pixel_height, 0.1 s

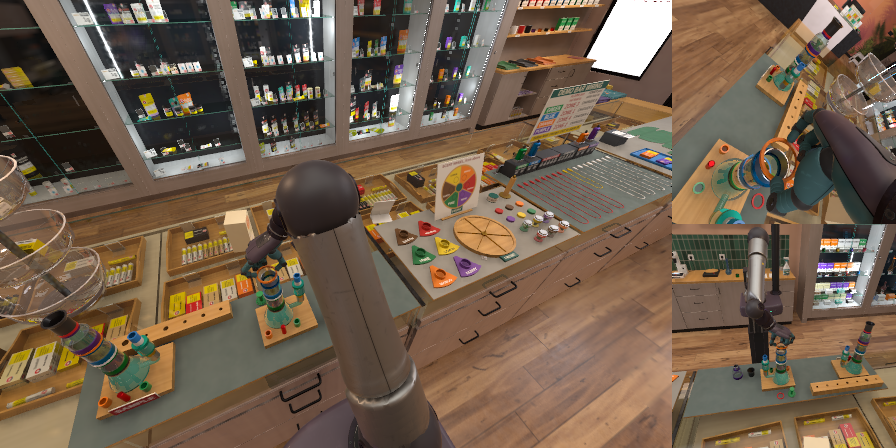R -197 609 471, 0 100 1, -92 0 -40, 32, tips 15 14 110, 16 78 110, 6 45 63, -10 43 56, -22 42 51. Base. Camera 866, 0 67 75, 100 0 0

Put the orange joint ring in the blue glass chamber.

R267274249500500500485t500505499i501495499m500500500r500500500l500500500 B500500500
